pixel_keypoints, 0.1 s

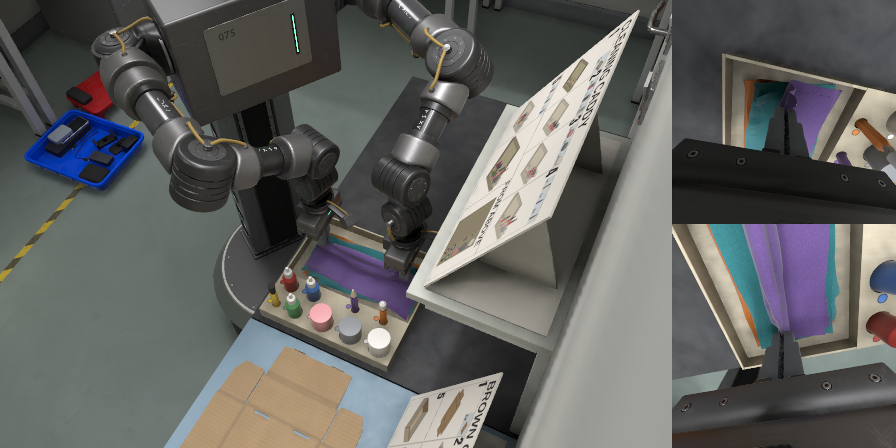R -27 33 1475, 8 60 80, -47 73 -50, 3. L 147 101 1407, 8 60 80, -48 72 -50, 3. Base. Camera 1253, -8 -60 -80

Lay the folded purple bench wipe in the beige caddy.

R485468514492515512488522514 L572518514568575512574559515 B500500500
